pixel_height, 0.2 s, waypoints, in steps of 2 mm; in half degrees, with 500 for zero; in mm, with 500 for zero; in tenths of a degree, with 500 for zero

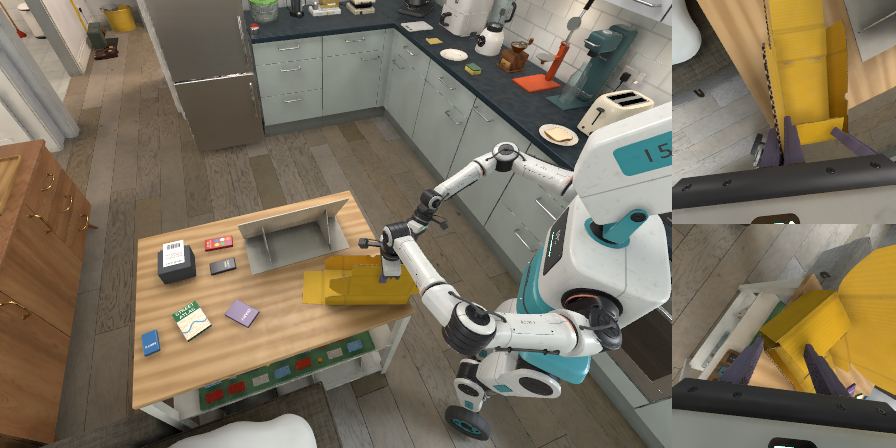R 280 1066 735, -33 85 -41, -53 -53 -66, 70. L 177 948 572, -1 100 7, -2 -7 100, 3. Base. Camera 1913, 2 76 65, 100 -2 0

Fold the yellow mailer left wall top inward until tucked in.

R399261421506500495499 L382280475500501499497 B500500500
